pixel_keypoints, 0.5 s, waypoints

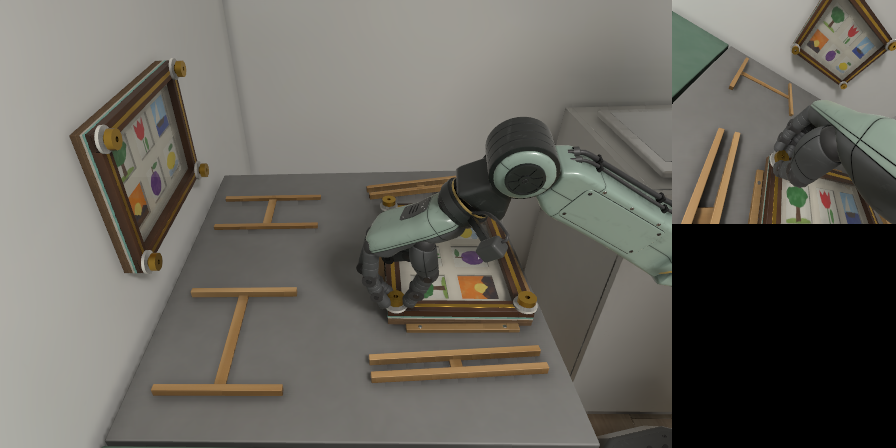R 85 102 671, 2 81 59, -94 -19 30, 14, tips 17 38 148, 30 69 149, 7 72 149, -14 51 67. Base. Camera 1306, -4 -81 -58

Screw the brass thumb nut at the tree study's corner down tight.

R563503500563608500553598503t509527490i498490496m500488494r500500500 B500500500
